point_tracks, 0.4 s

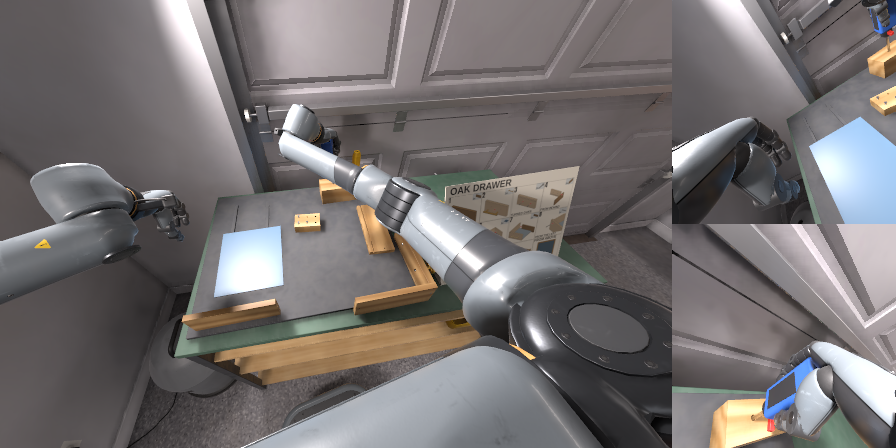R -36 -235 783, 14 56 81, 39 -79 48, 35, tips 7 20 122, 25 68 124, 6 75 125, -14 66 121. L -364 9 520, 0 66 76, 32 72 -62, 30, tips 17 -24 123, 26 -70 125, 6 -70 124, -15 -70 121. Base. Camera 635, 0 -66 -75
0: (317.8, 124.0, 0.685)
1: (321.4, 160.9, 0.770)
2: (328.0, 150.7, 0.796)
3: (0.007, 0.020, 0.122)
4: (0.025, 0.068, 0.124)
5: (0.006, 0.075, 0.125)
6: (-0.014, 0.066, 0.121)
10: (145.5, 186.8, 0.430)
11: (177.1, 235.0, 0.505)
12: (179.6, 219.4, 0.536)
13: (0.017, -0.024, 0.123)
14: (0.026, -0.070, 0.125)
15: (0.006, -0.070, 0.124)
16: (-0.015, -0.070, 0.121)
base: (0.000, 0.000, 0.000)

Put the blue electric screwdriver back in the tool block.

0: (318.4, 130.0, 0.701)
1: (322.4, 164.3, 0.788)
2: (327.2, 157.0, 0.808)
3: (0.021, 0.065, 0.104)
4: (0.024, 0.043, 0.115)
5: (0.006, 0.059, 0.120)
6: (-0.014, 0.061, 0.120)
10: (144.5, 188.1, 0.427)
11: (176.5, 236.2, 0.503)
12: (179.0, 220.4, 0.534)
14: (0.026, -0.069, 0.125)
15: (0.006, -0.070, 0.125)
